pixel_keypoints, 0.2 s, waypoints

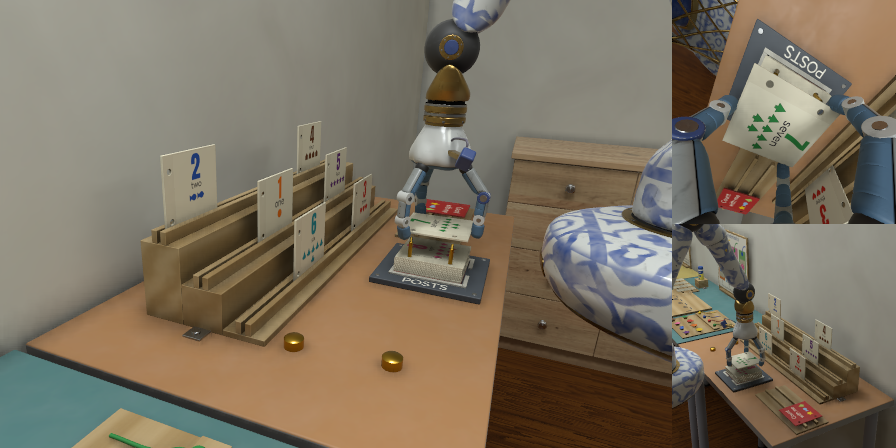R 149 -2 733, -4 95 31, -93 -15 34, 112, tips 0 -65 147, 56 30 147, -56 31 147. Base. Camera 301, 5 -95 -31

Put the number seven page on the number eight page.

R603399499632524503556505496t500503500i490498501m510498501 B500500500
